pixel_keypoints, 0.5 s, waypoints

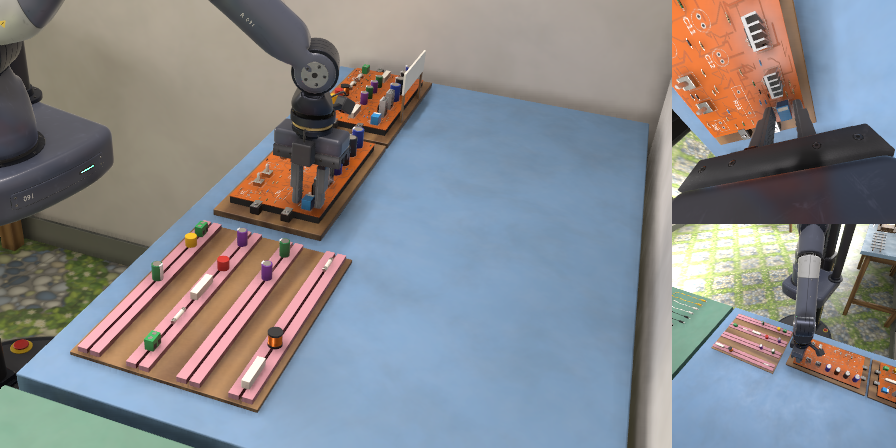R -45 -44 1333, -7 85 52, 94 23 -26, 28. Base. Camera 696, 6 -85 -52

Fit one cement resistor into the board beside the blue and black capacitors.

R473331458
